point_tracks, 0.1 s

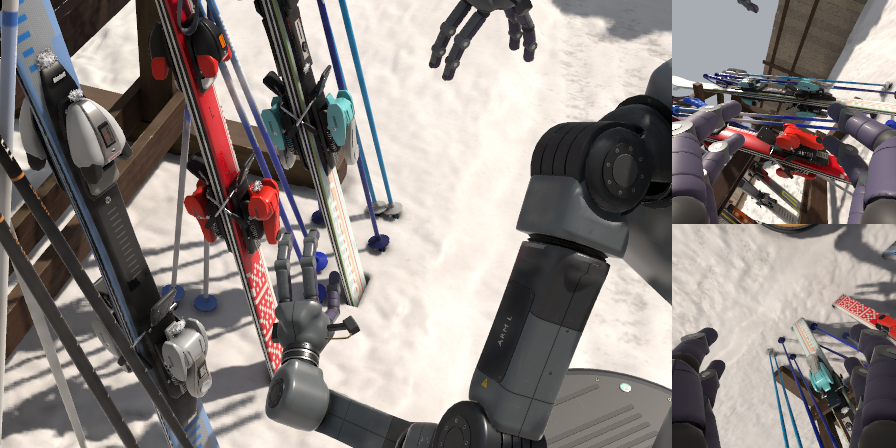R 264 -301 1762, -7 76 64, -88 25 -40, 151, tips 22 -87 176, 22 87 176, -22 87 176, -22 -87 176. L -41 63 1668, 8 -79 61, 28 60 75, 100, tips 22 60 176, 22 -60 176, -22 -60 176, -22 60 176. Camera 1630, 8 -76 -64
0: (493.8, -5.1, 1.685)
1: (520.2, 47.2, 1.796)
2: (442.0, 64.6, 1.727)
3: (0.022, -0.087, 0.176)
4: (0.022, 0.087, 0.176)
5: (-0.022, 0.087, 0.176)
6: (-0.022, -0.087, 0.176)
10: (303.9, 319.5, 1.595)
11: (321.1, 279.6, 1.713)
12: (300.0, 238.8, 1.623)
13: (0.022, 0.060, 0.176)
14: (0.022, -0.060, 0.176)
15: (-0.022, -0.060, 0.176)
16: (-0.022, 0.060, 0.176)

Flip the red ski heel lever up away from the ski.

0: (493.8, -5.1, 1.685)
1: (520.2, 47.2, 1.796)
2: (442.1, 64.6, 1.727)
10: (291.6, 305.3, 1.623)
11: (303.6, 274.9, 1.749)
12: (289.5, 228.3, 1.665)
